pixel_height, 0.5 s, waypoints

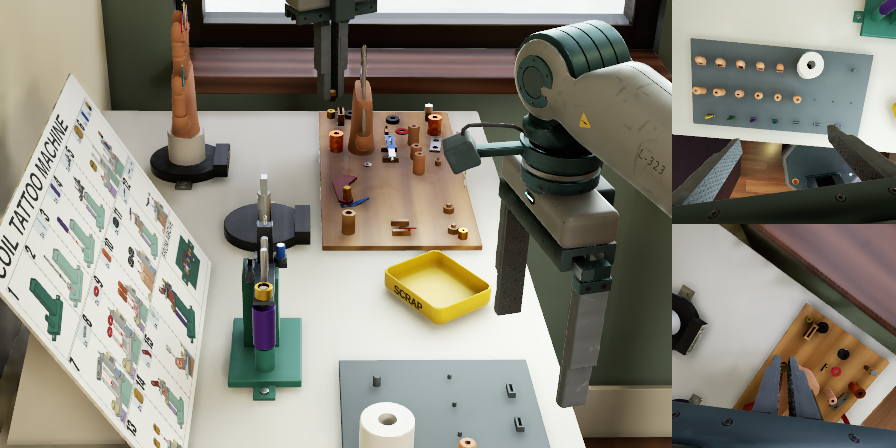R 1 676 1567, 0 100 0, 89 0 46, 11. L 187 589 805, 0 100 0, -26 0 97, 128. Base. Camera 767, 1 50 86, 100 -1 0

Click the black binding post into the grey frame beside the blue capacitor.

R304124126500522500490 L538343178500500500500
